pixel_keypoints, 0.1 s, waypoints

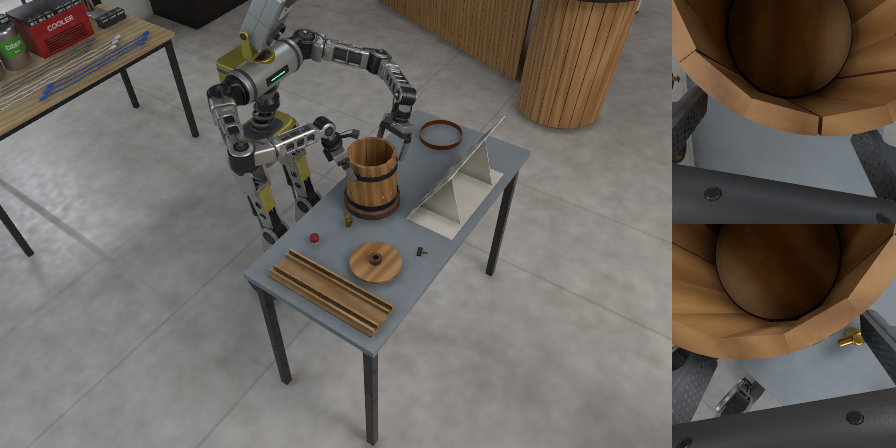R 40 -202 1971, 38 55 74, 32 68 -66, 110. L 197 -272 2023, -22 81 54, -63 -54 56, 110. Base. Camera 1499, -6 -68 -73

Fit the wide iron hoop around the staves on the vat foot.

R497394514504410513517443514 L562356514541388513565412514 B500500500
